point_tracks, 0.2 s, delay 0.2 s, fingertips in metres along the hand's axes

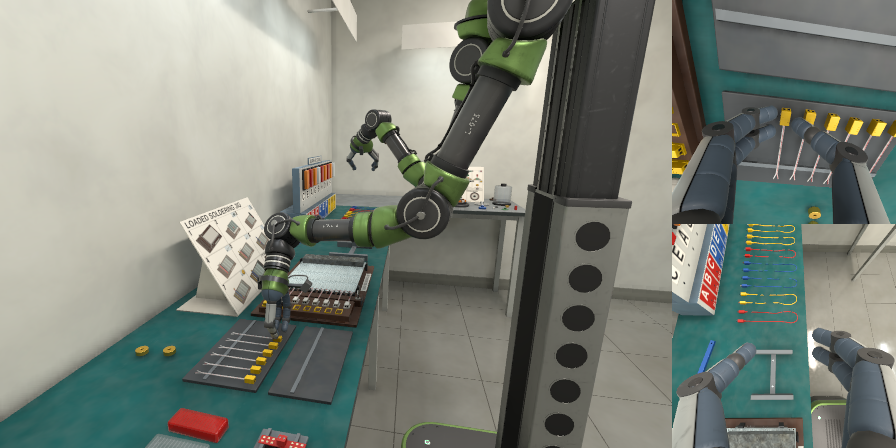R 116 -241 1459, 14 61 78, 99 -4 -15, 62, tips 0 -40 146, 12 39 146, -12 39 147. L -140 251 835, 0 97 24, -18 23 -96, 16, tips 0 17 145, 12 -16 147, -12 -16 146. Base. Camera 481, 0 -97 -24
0: (360.4, 142.8, 1.365)
1: (353.0, 166.1, 1.465)
2: (372.6, 164.9, 1.453)
3 thumb: (0.000, -0.040, 0.146)
4 index: (0.012, 0.039, 0.146)
5 middle: (-0.012, 0.039, 0.147)
10: (274.6, 281.2, 0.806)
11: (274.0, 331.7, 0.818)
12: (279.0, 324.0, 0.852)
13 thumb: (0.000, 0.017, 0.145)
14 index: (0.012, -0.016, 0.147)
15 middle: (-0.012, -0.016, 0.146)
base: (0.000, 0.000, 0.000)

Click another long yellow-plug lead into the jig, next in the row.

3 thumb: (0.000, -0.040, 0.145)
10: (274.4, 286.0, 0.810)
11: (274.4, 335.4, 0.825)
12: (278.4, 329.1, 0.852)
13 thumb: (0.000, 0.013, 0.145)
14 index: (0.012, -0.011, 0.147)
15 middle: (-0.012, -0.011, 0.146)
